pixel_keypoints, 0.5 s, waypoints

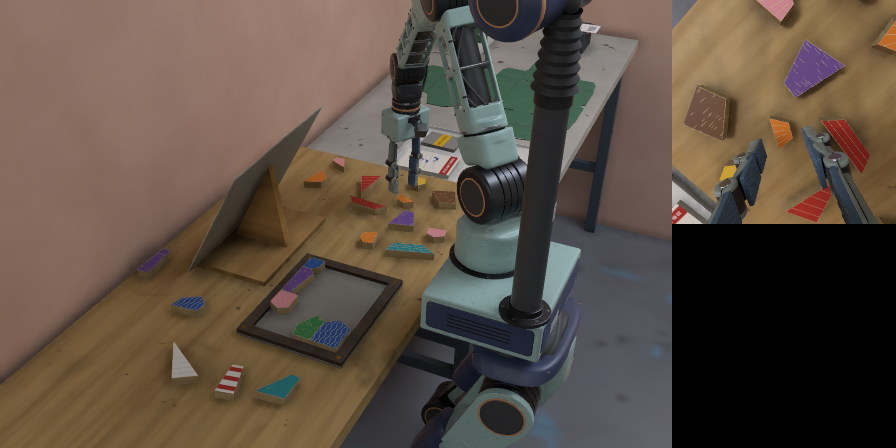R 157 -102 2055, 1 85 53, -81 32 -49, 46. Base. Camera 1086, -1 -84 -54

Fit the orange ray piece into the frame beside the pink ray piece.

R566384511575447509556458512 B500500500
